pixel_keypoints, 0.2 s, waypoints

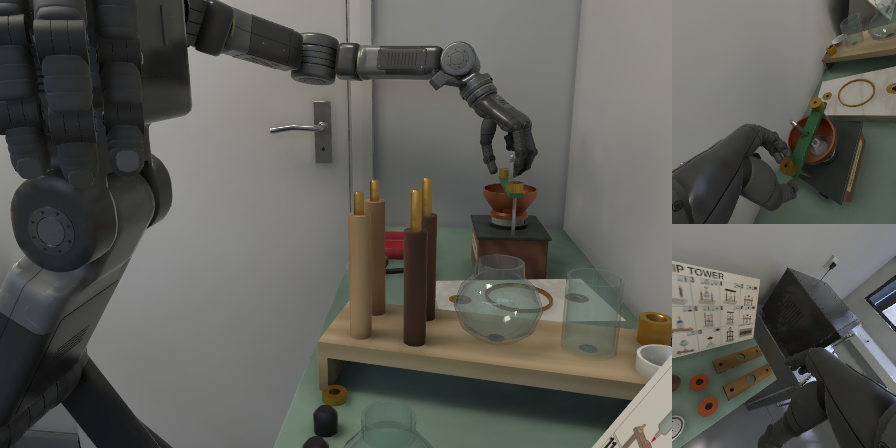R -110 -44 278, 2 96 27, 36 24 -90, 96, tips 15 -12 123, 21 106 124, 4 106 125, -13 107 122, -28 104 102. L 318 -105 1079, 7 96 26, -70 -14 70, 31, tips 15 -24 124, 24 -70 125, 6 -70 125, -10 -40 65, -22 -40 58. Base. Camera 377, -3 -96 -26

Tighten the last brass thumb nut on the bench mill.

R236071498272349499273386498 L667320497655416490679416505t500500500i500500500m500500500r500500500l500500501 B500500500
